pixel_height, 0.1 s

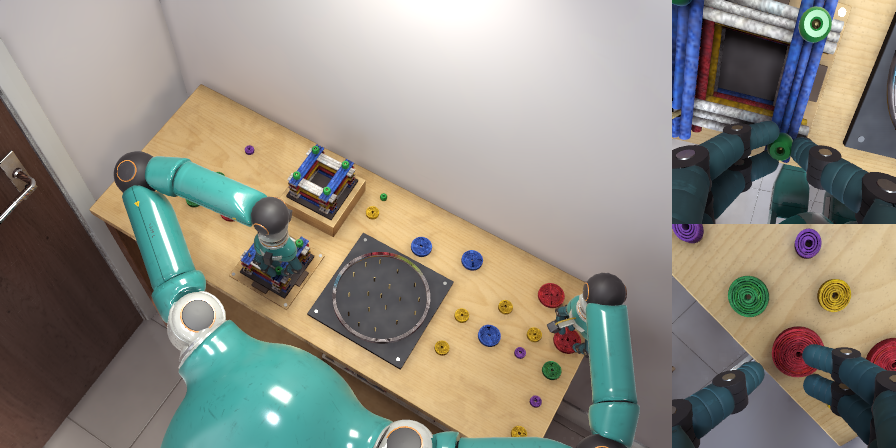R 458 1527 559, 0 100 1, -36 -1 93, 26, tips 0 -22 146, 12 21 146, -12 21 146. L -153 1511 712, -1 100 -1, 94 0 -35, 7, tips 0 13 145, 12 -12 147, -12 -11 146. Base. Camera 1612, -2 88 48, 100 2 0

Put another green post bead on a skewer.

R572336085500500500499t500500500i500500500m500500500 L278268103500500500501t500501500i500498500m500498500 B500500500
